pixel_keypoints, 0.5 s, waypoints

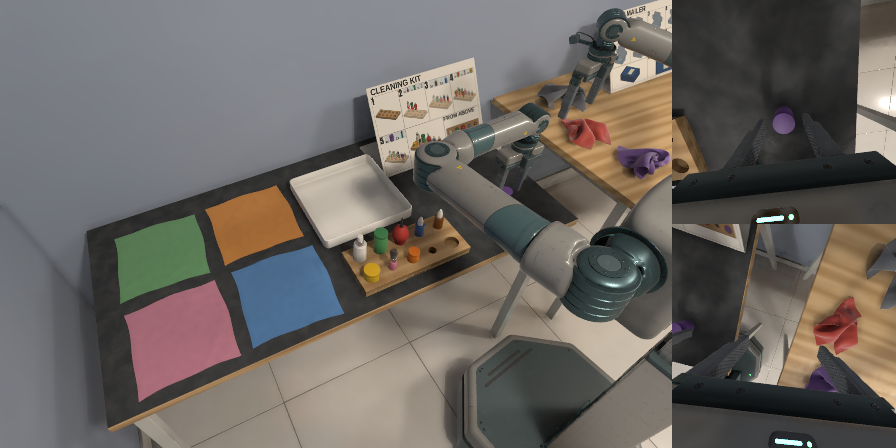R 770 -375 1382, 4 67 75, 83 -44 35, 128. L 533 -107 1348, 3 67 74, 91 -33 26, 68. Base. Camera 1810, -4 -66 -75

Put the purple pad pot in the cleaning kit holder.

R753273500723336500752313500 L677411511678448511656461511
